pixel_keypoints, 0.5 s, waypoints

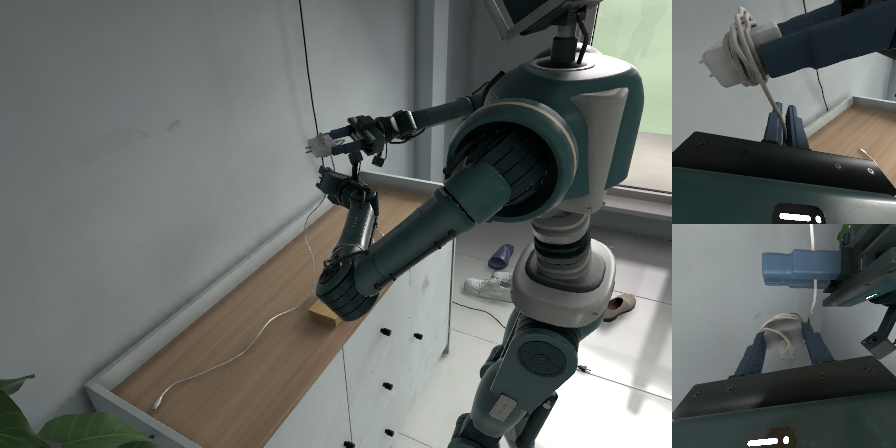R -12 -196 1172, -89 29 -35, 46 63 -63, 50. L -26 -133 1213, -42 -44 79, 83 17 54, 7. Base. Camera 809, -8 -86 -50

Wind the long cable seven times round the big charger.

R536363501491386505498372495 L505445504490421505479416501
